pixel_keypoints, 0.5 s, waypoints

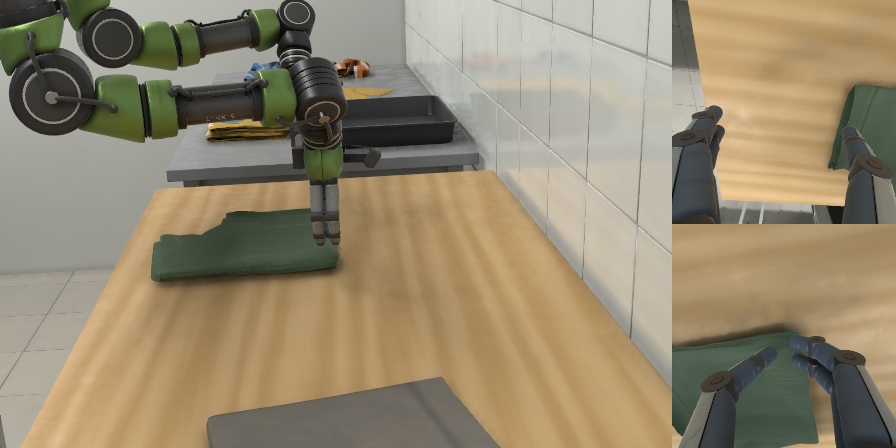R -12 11 1385, 5 95 31, -4 31 -95, 14, tips 0 -16 146, 12 15 147, -12 15 147. L -66 -141 1719, 5 95 30, 5 30 -95, 126, tips 0 75 146, 12 -74 147, -12 -74 147. Base. Camera 500, -5 -95 -31

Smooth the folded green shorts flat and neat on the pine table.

R487391498492497506490516489t500484500i500516500m500515500 L461292500t500499500i500500500m500501500 B500500500
